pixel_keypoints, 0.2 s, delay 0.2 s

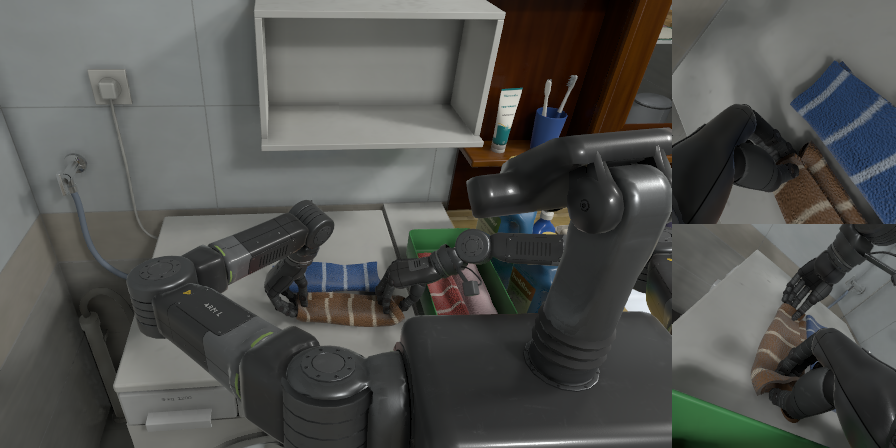R 119 179 1079, -29 78 56, -96 -25 -15, 9, tips 16 33 125, 21 57 126, 4 57 126, -12 51 122, -28 51 109. L -83 169 1080, 33 78 54, 94 -26 -20, 2, tips 15 -33 126, 22 -50 125, 4 -50 126, -13 -47 122, -27 -49 109. Base. Camera 786, 3 -82 -58

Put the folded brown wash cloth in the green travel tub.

R574555490559619490550616492t502520493i499487495m501494498r500498499l500500500 L440547489464608491457611489t502477492i498512495m501506497r500500500l500500500 B500500500
